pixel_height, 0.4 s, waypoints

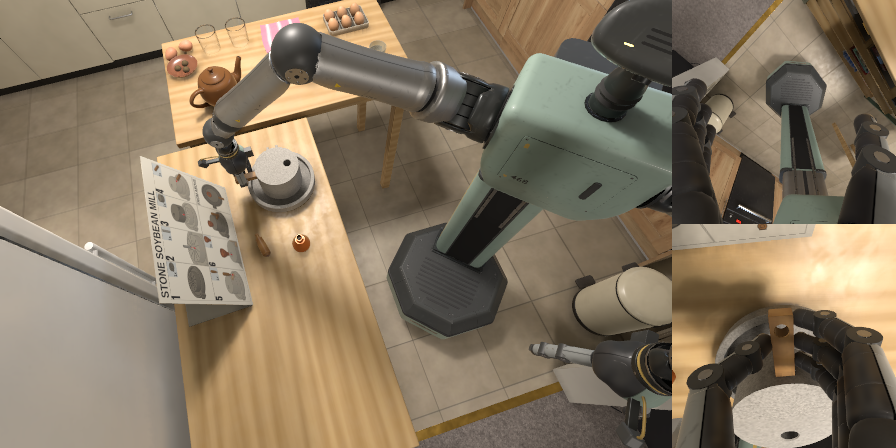R -325 963 598, -1 100 6, -31 -6 95, 16, tips 0 -19 144, 23 15 146, 0 15 146, -23 15 147. L 379 646 19, 0 100 0, -88 0 48, 126, tips 0 76 145, 23 -74 147, 0 -74 147, -23 -74 147. Base. Camera 1065, -3 91 41, 100 4 0

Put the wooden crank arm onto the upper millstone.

R243175102500500500504t500497500i500503500m500503500r500503500 L585372420500500500500 B500500500
